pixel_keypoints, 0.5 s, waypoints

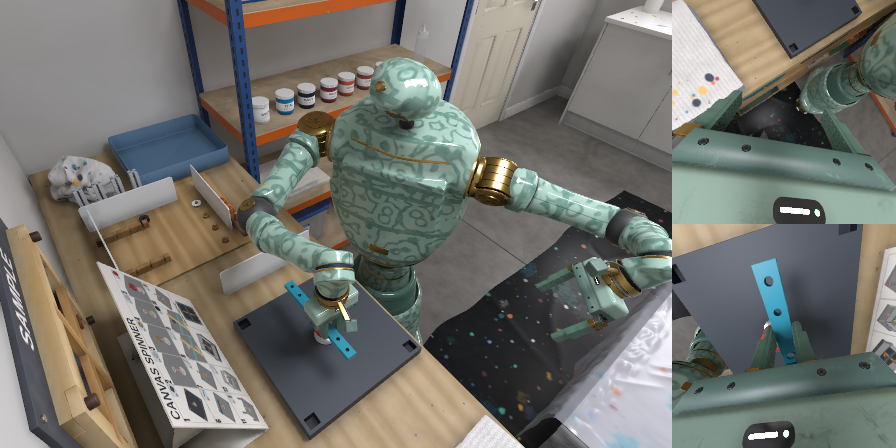R -14 238 910, -5 73 68, -79 39 -47, 23. L 434 173 810, -59 53 61, 13 -68 72, 110. Base. Camera 934, 4 -73 -68

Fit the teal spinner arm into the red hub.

R504608529507649524495660529 L772586501705588500721669500 B500500500
